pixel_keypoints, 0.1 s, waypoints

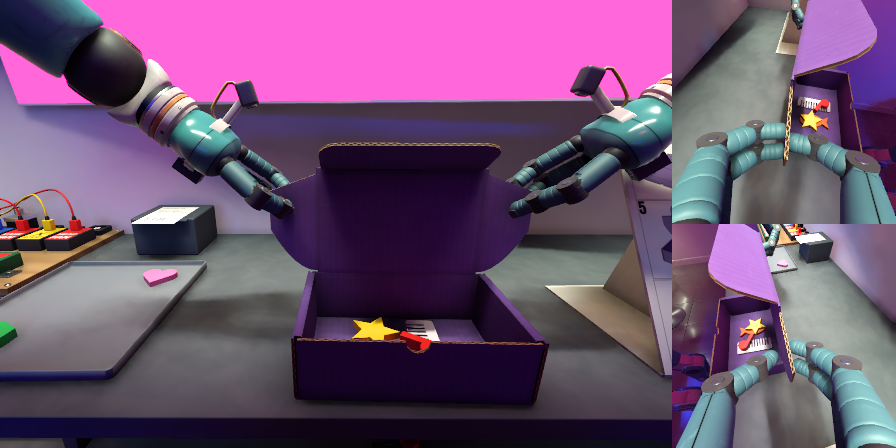R 211 -24 378, -75 56 35, 21 -30 93, 11, tips 0 -15 145, 12 13 147, -12 15 146. L -52 -17 393, 76 59 27, 12 28 -95, 0, tips 0 10 129, 12 -4 130, -12 -5 130. Base. Head 0 17. Camera 247, 0 -96 -30

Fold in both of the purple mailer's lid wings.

R792366498684471513678464486t500507500i500494500m500495500 L369380500455482501456475501t500486490i500511492m500512493 E499500
